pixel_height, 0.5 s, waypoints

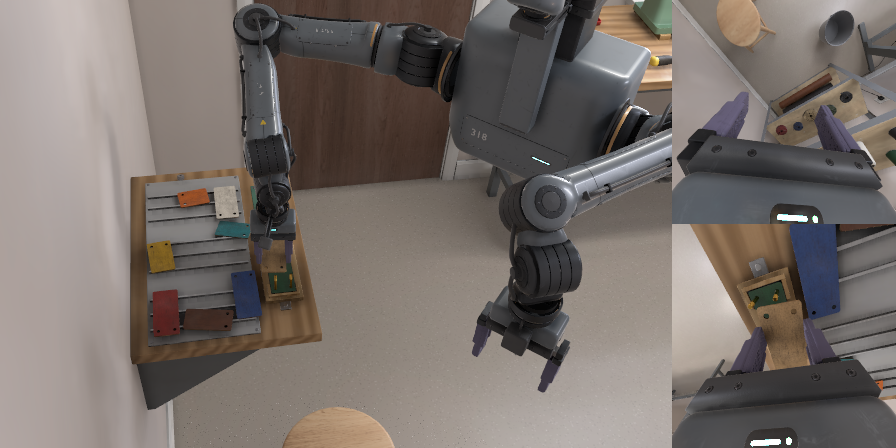R -79 1255 1140, 0 100 0, -100 0 -7, 53. L 299 918 640, 0 100 0, 83 0 -56, 94. Base. Camera 1331, 3 71 70, 100 -5 0

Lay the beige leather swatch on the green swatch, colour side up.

R281259077500487500496 L511361412 B500500500
